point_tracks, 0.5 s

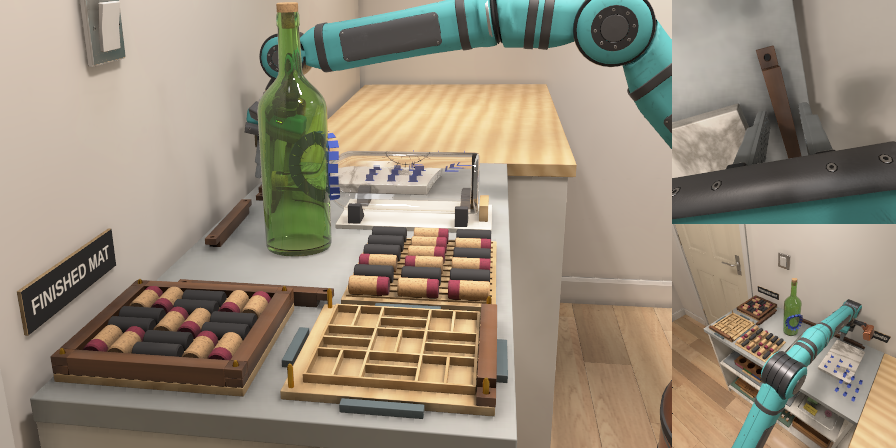R -123 -96 1474, -16 92 35, -97 -22 13, 34. Camera 405, -3 -95 -32
0: (278.8, 110.8, 1.432)
1: (283.7, 175.5, 1.470)
2: (256.5, 169.4, 1.477)

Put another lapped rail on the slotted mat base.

0: (279.3, 115.4, 1.434)
1: (275.6, 177.9, 1.475)
2: (265.5, 175.7, 1.477)
